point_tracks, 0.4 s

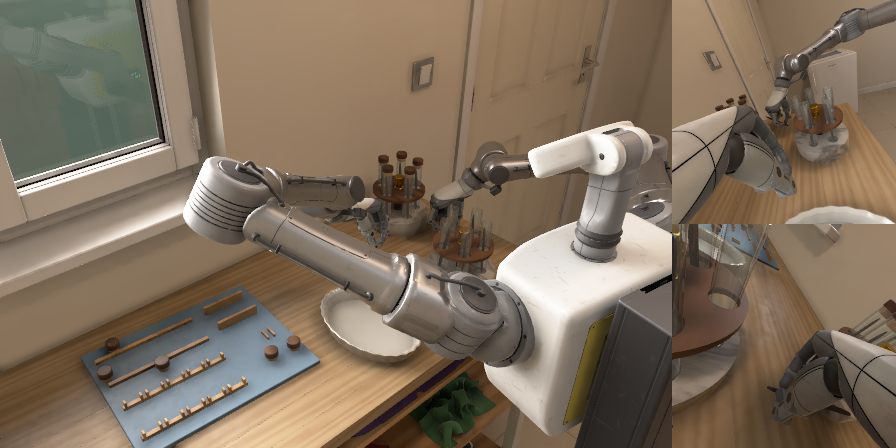R 294 16 1671, 1 85 53, -100 1 0, 0, tips 18 42 122, 20 60 123, 7 48 70, -11 45 62. L 100 42 1372, 38 79 49, -48 62 -62, 0, tips 19 -45 122, 19 -58 123, 7 -48 73, -11 -45 65. Base. Camera 1799, -1 -84 -54
0: (447.4, 190.2, 1.607)
1: (447.2, 228.9, 1.671)
2: (439.8, 228.9, 1.671)
3: (0.018, 0.042, 0.122)
4: (0.020, 0.060, 0.123)
5: (0.007, 0.048, 0.070)
6: (-0.011, 0.045, 0.062)
10: (360.8, 198.3, 1.313)
11: (378.1, 244.5, 1.366)
12: (382.0, 238.8, 1.378)
13: (0.019, -0.045, 0.122)
14: (0.019, -0.058, 0.123)
15: (0.007, -0.048, 0.073)
16: (-0.011, -0.045, 0.065)
base: (0.000, 0.000, 0.000)

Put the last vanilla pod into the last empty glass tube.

0: (456.0, 173.3, 1.580)
1: (454.2, 218.1, 1.617)
2: (446.6, 217.5, 1.618)
3: (0.019, 0.047, 0.120)
4: (0.020, 0.056, 0.121)
10: (360.8, 198.3, 1.313)
11: (378.1, 244.6, 1.365)
12: (382.1, 238.8, 1.378)
13: (0.019, -0.047, 0.121)
14: (0.019, -0.057, 0.123)
16: (-0.011, -0.044, 0.065)
